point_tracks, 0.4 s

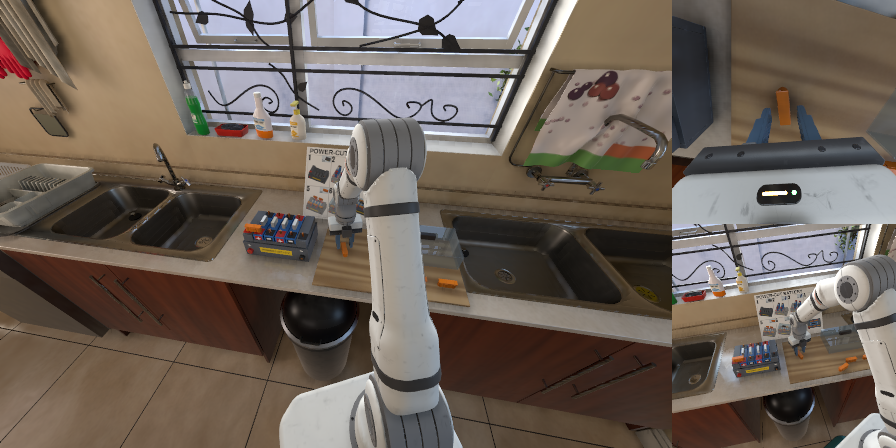R 31 75 864, 0 75 66, 99 -10 10, 36. Base. Camera 673, 0 -75 -66
0: (344.3, 218.4, 0.785)
1: (336.0, 244.2, 0.861)
2: (351.0, 242.6, 0.867)
base: (0.000, 0.000, 0.000)

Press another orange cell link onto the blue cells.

0: (344.0, 223.2, 0.801)
1: (335.9, 248.2, 0.877)
2: (350.7, 246.6, 0.883)
